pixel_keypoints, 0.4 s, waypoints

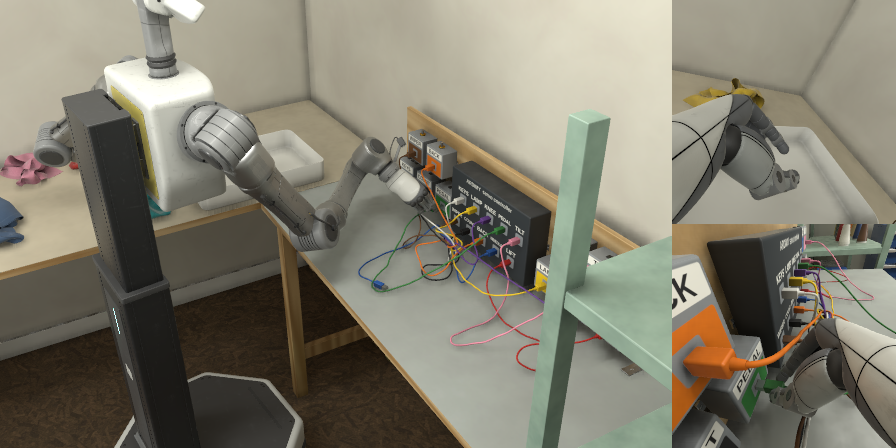R 271 -48 2072, 60 52 60, 39 47 -80, 2, tips 16 37 135, 17 61 136, 7 49 68, -11 47 59. L -323 -283 2306, 84 26 47, 31 48 -82, 13, tips 15 -30 134, 16 -71 135, 7 -47 80, -11 -43 71. Base. Camera 1916, -4 -86 -52

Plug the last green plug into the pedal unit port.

R574438501595472499597475502t503519494i503481492m500500500r500500500 L361346500398368498396360502t500500500i500501500m499500500r500500499 B500500500
